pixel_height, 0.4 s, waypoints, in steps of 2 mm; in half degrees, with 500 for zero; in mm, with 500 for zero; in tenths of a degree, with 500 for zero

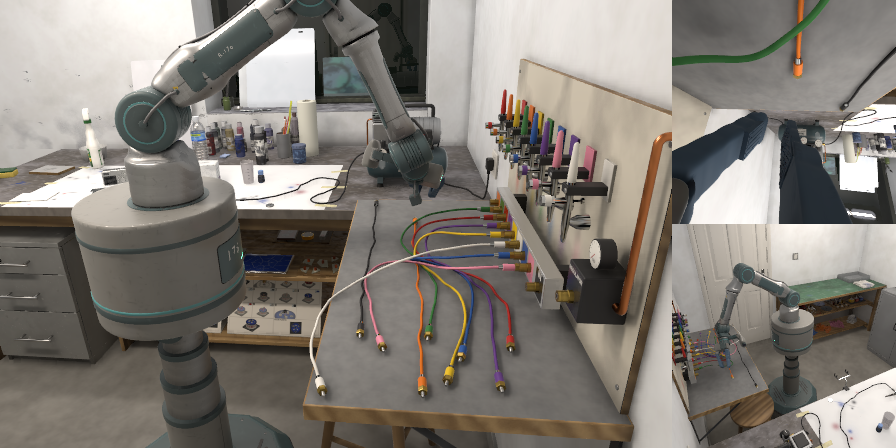R 205 412 1219, 23 59 77, -90 -17 40, 22. Base. Camera 1363, -2 38 92, 100 4 0

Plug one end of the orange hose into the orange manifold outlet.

R414204451498481500500 B500500500
